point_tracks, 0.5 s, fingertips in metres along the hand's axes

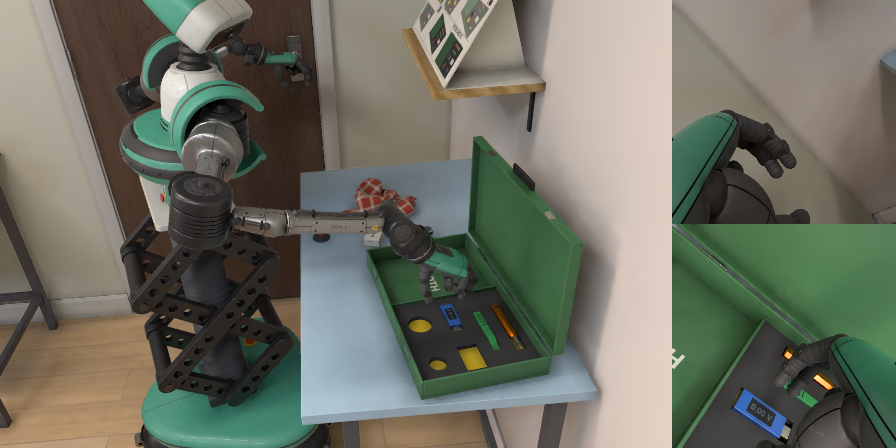R 212 137 1194, 6 84 54, 97 -18 16, 48, tips 15 16 124, 24 79 125, 6 79 125, -10 41 60, -22 40 54. L -111 -426 1889, 44 72 53, -89 44 13, 36, tips 15 -22 124, 24 -73 125, 6 -72 125, -10 -40 66, -21 -39 60. Base. Camera 855, -7 -84 -54
0: (445.7, 242.8, 1.129)
1: (427.1, 296.7, 1.188)
2: (460.0, 289.9, 1.199)
3 thumb: (0.015, 0.016, 0.124)
4 index: (0.024, 0.079, 0.125)
5 middle: (0.006, 0.079, 0.125)
6 ring: (-0.010, 0.041, 0.060)
7 little: (-0.022, 0.040, 0.054)
10: (279.8, 51.0, 1.825)
11: (291.0, 89.2, 1.892)
12: (306.9, 80.6, 1.885)
13 thumb: (0.015, -0.022, 0.124)
14 index: (0.024, -0.073, 0.125)
15 middle: (0.006, -0.072, 0.125)
16 ring: (-0.010, -0.040, 0.066)
17 little: (-0.021, -0.039, 0.060)
base: (0.000, 0.000, 0.000)

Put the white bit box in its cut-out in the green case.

0: (424.9, 218.5, 1.174)
1: (412.0, 277.0, 1.219)
2: (435.7, 260.1, 1.260)
3 thumb: (0.015, 0.012, 0.124)
4 index: (0.024, 0.082, 0.125)
5 middle: (0.006, 0.082, 0.125)
6 ring: (-0.010, 0.040, 0.066)
7 little: (-0.022, 0.040, 0.058)
10: (279.8, 51.1, 1.825)
11: (291.0, 89.2, 1.892)
12: (306.9, 80.6, 1.885)
13 thumb: (0.015, -0.021, 0.124)
14 index: (0.024, -0.072, 0.126)
16 ring: (-0.010, -0.041, 0.065)
